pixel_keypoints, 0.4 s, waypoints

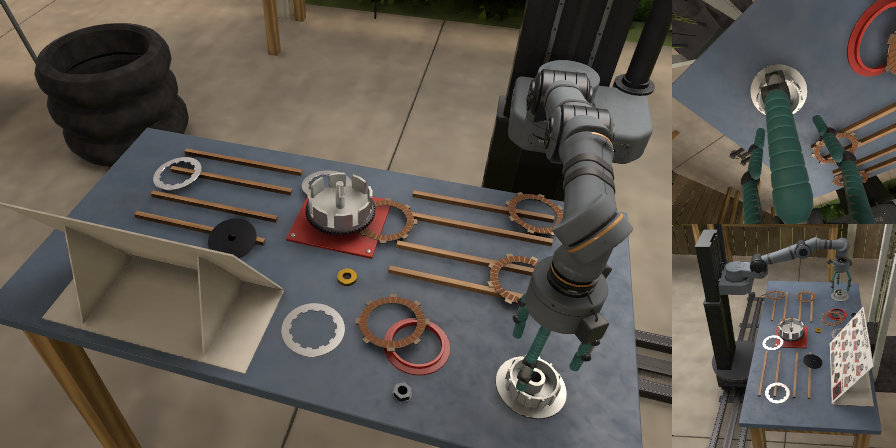R 328 221 937, 1 72 69, -99 -10 13, 100. Base. Camera 893, -2 -71 -70

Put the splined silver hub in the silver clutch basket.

R713665533733738529659722529 B500500500
